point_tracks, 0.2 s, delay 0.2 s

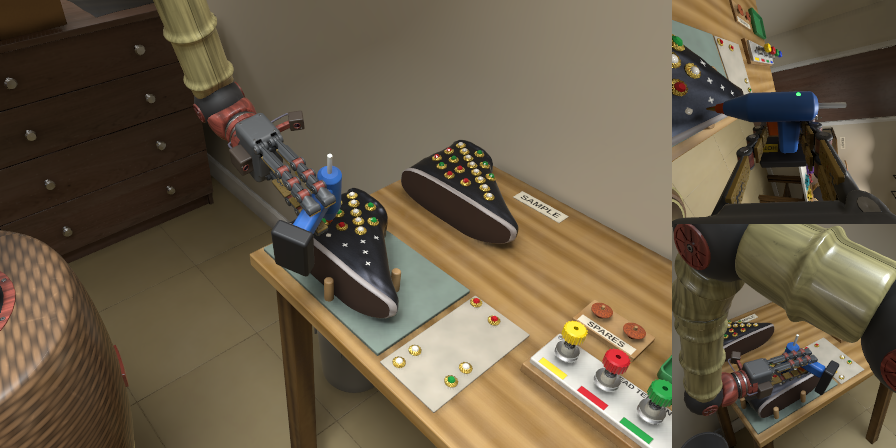R -30 -19 826, 59 66 -46, 2 -58 -81, 46. Camera 694, 0 -78 -63
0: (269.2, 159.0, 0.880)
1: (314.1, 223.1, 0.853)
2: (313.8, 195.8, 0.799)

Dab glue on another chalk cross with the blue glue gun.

0: (316.3, 144.1, 0.872)
1: (365.6, 207.3, 0.851)
2: (362.7, 186.7, 0.794)
